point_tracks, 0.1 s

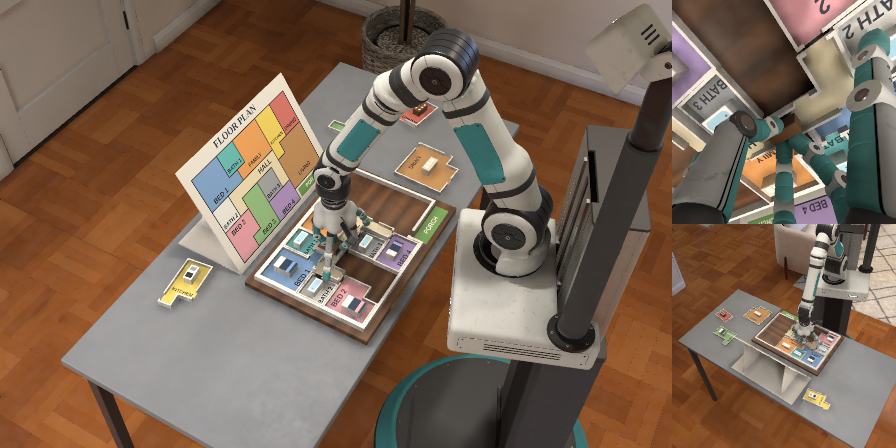R 2 44 1895, 4 64 77, -86 -38 36, 11, tips 0 -15 146, 99 -32 141, 7 10 146, -7 10 146, -89 -29 145. Base. Camera 1505, 0 -67 -75
0: (333.8, 208.6, 1.803)
1: (341.5, 244.2, 1.890)
2: (330.4, 239.2, 1.901)
3: (0.000, -0.015, 0.146)
4: (0.099, -0.032, 0.141)
5: (0.007, 0.010, 0.146)
6: (-0.007, 0.010, 0.146)
7: (-0.089, -0.029, 0.145)
base: (0.000, 0.000, 0.000)

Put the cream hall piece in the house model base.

0: (333.3, 210.6, 1.806)
1: (339.0, 245.1, 1.894)
2: (331.8, 241.9, 1.901)
3: (0.000, -0.005, 0.140)
4: (0.101, -0.033, 0.140)
5: (0.005, 0.004, 0.142)
6: (-0.004, 0.002, 0.142)
